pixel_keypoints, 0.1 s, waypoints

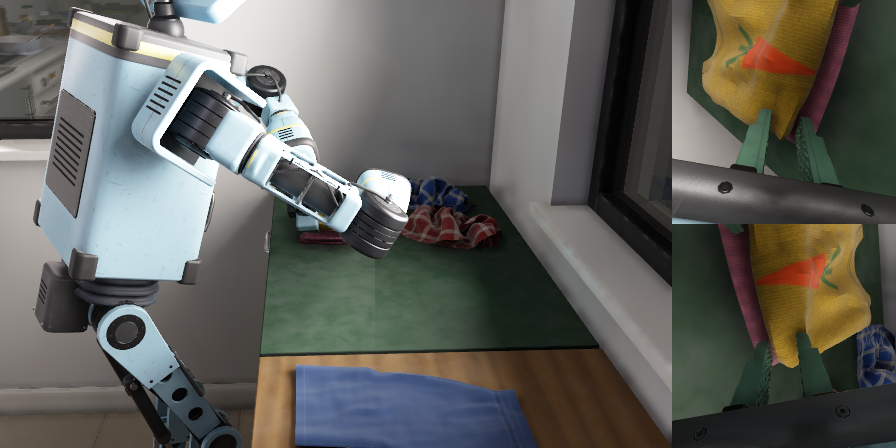R 54 -3 1772, -18 38 91, -3 -93 38, 24. L -57 -3 1774, 9 36 93, 4 93 -37, 24. Base. Camera 1533, 0 -93 -38

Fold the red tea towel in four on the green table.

R532466498522509498521484498 L469467497476509497475484497 B500500500
